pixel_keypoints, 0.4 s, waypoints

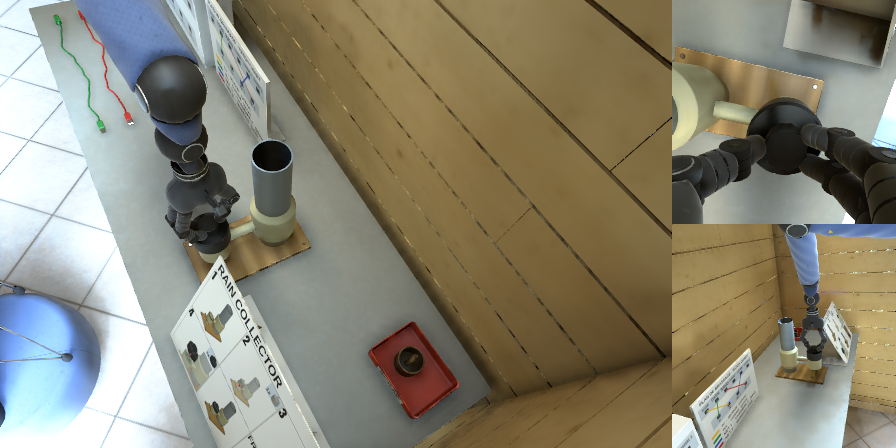R -266 -4 869, -11 49 87, -77 51 -39, 30, tips 0 -28 176, 15 24 177, -15 26 178. Base. Camera 971, 12 -49 -87

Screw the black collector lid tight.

R362449501380499490363494511t500529487i500480492m500478492 B500500500
